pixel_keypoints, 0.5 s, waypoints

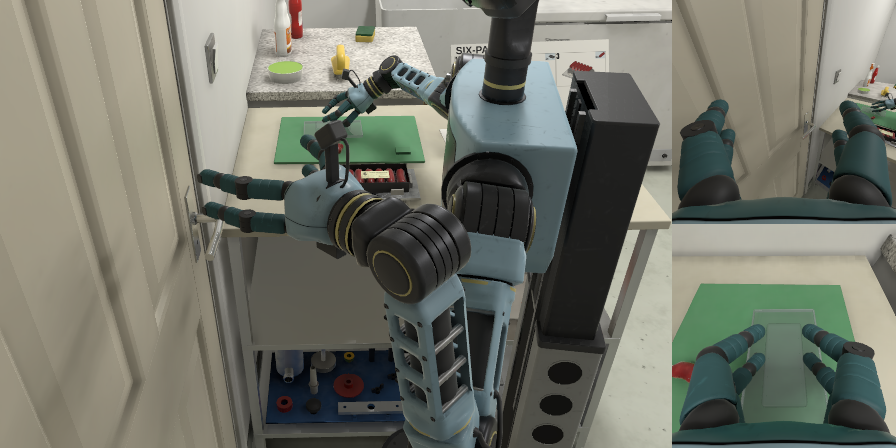R -15 -297 1779, -79 52 33, -3 -57 82, 38, tips 19 -27 131, 19 27 131, -19 30 132, -19 -30 132. L -78 -53 683, -67 -35 65, 74 -35 58, 112, tips 19 66 131, 19 -66 131, -19 -66 131, -19 66 131. Base. Camera 817, -1 -82 -57

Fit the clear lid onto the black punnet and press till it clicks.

R533285455498332453498317459t500500500i500500500m500490498r500510498 L502482500474400500377455500 B500500500
